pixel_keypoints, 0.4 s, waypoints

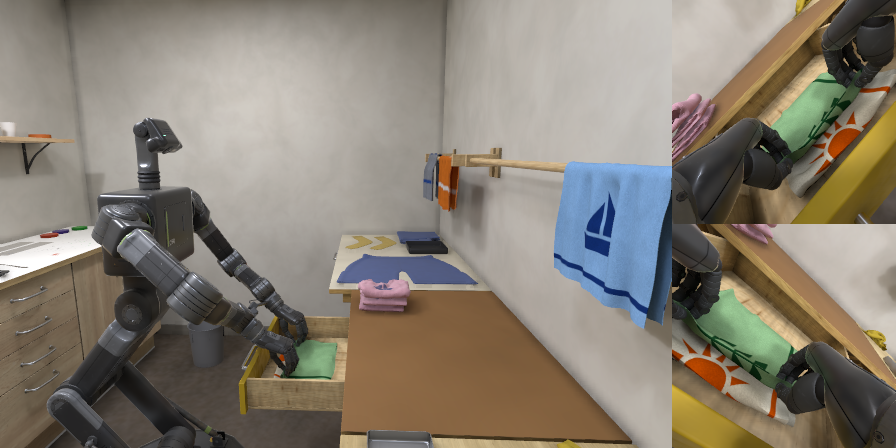R -157 453 1259, 17 97 17, 99 -16 -3, 0, tips 16 44 121, 21 59 125, 4 58 124, -13 55 122, -28 56 109. L -145 422 1434, 16 98 12, -92 11 38, 0, tips 17 -44 121, 21 -59 124, 4 -58 124, -13 -55 122, -27 -57 109. Base. Camera 1390, -1 -98 -18

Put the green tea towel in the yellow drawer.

R444661499444714500453713500t499491503i500500501m500503501r500506500l500506500 L454627498454674501462675499t499509503i500499501m500497501r500494500l500494500 B500500500
